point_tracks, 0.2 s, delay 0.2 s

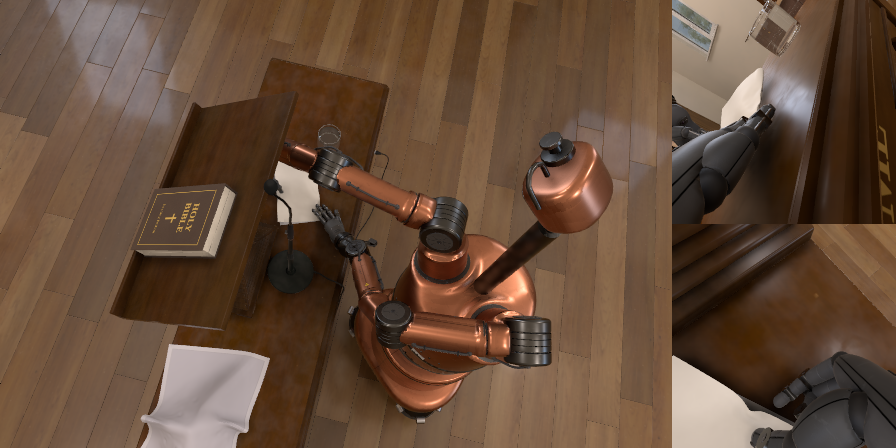R -194 -104 1847, 55 57 61, -81 18 56, 13, tips 13 22 105, 12 59 105, 6 37 62, -9 34 55. L -19 22 1873, -27 16 95, 43 90 -3, 26, tips 47 -87 62, 23 -121 81, 4 -130 84, -15 -121 82. Camera 2467, 7 -37 -93
0: (251.7, 167.6, 1.773)
1: (279.1, 189.8, 1.838)
2: (271.4, 191.9, 1.856)
3: (0.013, 0.022, 0.105)
4: (0.012, 0.059, 0.105)
5: (0.006, 0.037, 0.062)
6: (-0.009, 0.034, 0.055)
10: (339.5, 223.7, 1.760)
11: (332.3, 235.9, 1.873)
12: (326.2, 223.4, 1.874)
13: (0.047, -0.087, 0.062)
14: (0.023, -0.121, 0.081)
15: (0.004, -0.130, 0.084)
16: (-0.015, -0.121, 0.082)

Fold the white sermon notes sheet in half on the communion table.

0: (259.6, 157.8, 1.722)
1: (282.9, 182.6, 1.798)
2: (273.4, 184.2, 1.812)
3: (0.013, 0.021, 0.105)
4: (0.012, 0.060, 0.106)
5: (0.005, 0.037, 0.062)
10: (339.3, 223.8, 1.765)
11: (331.1, 234.9, 1.877)
12: (327.1, 226.5, 1.879)
13: (0.046, -0.087, 0.063)
14: (0.022, -0.118, 0.084)
15: (0.003, -0.116, 0.098)
16: (-0.015, -0.121, 0.081)
